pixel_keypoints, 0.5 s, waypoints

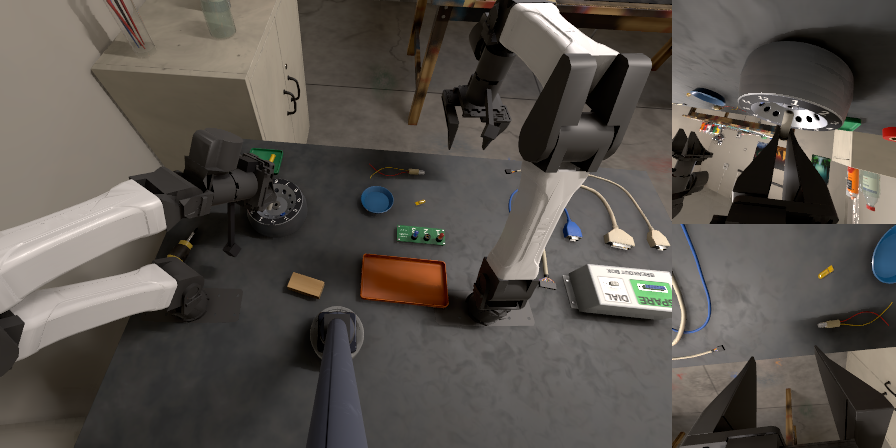R 300 -181 683, 1 51 86, -100 -2 2, 75. L -145 -57 663, 43 -22 87, -85 -42 32, 12. Camera 628, 0 -49 -87

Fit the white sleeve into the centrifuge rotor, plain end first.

R652312500 L394481510429462506439468510
